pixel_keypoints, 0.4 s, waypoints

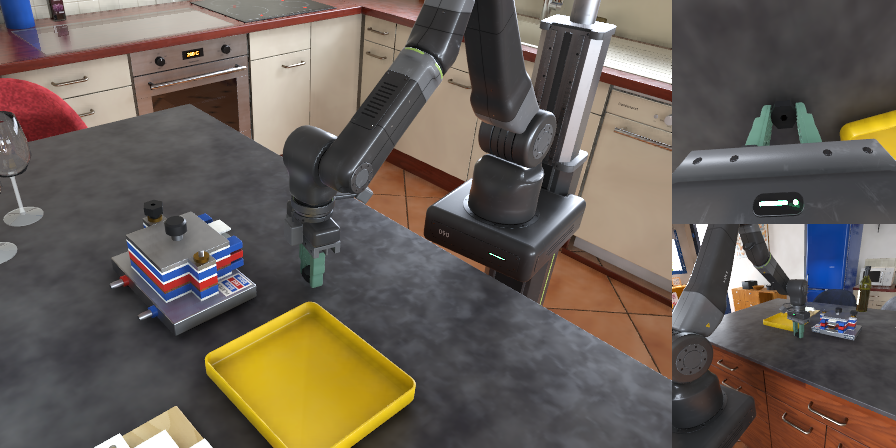R -42 85 1004, -4 84 53, 45 49 -75, 28. Base. Camera 628, 4 -85 -53

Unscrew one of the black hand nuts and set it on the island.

R476488503467561509483592497 B500500500
